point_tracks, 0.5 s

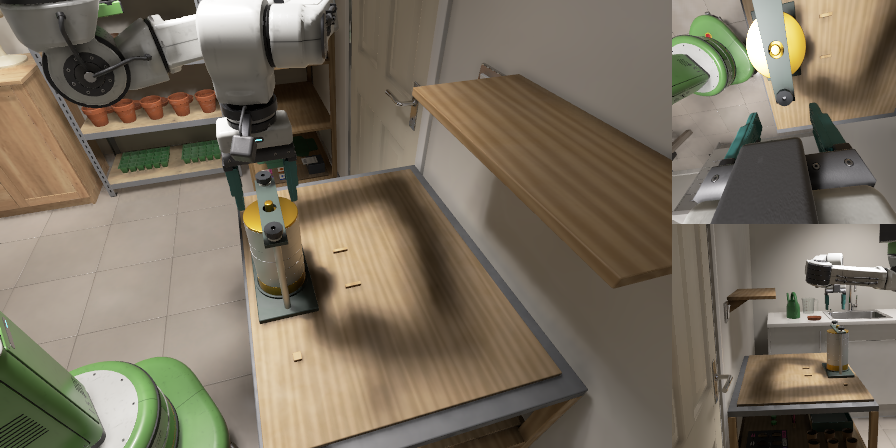R -107 -45 555, 2 74 67, 97 -19 18, 70. Base. Camera 658, -2 -74 -67
0: (251.9, 121.5, 0.475)
1: (236.0, 198.9, 0.547)
2: (294.1, 188.9, 0.563)
base: (0.000, 0.000, 0.000)

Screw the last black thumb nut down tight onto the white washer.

0: (249.9, 108.7, 0.462)
1: (233.8, 189.5, 0.535)
2: (293.3, 179.5, 0.551)
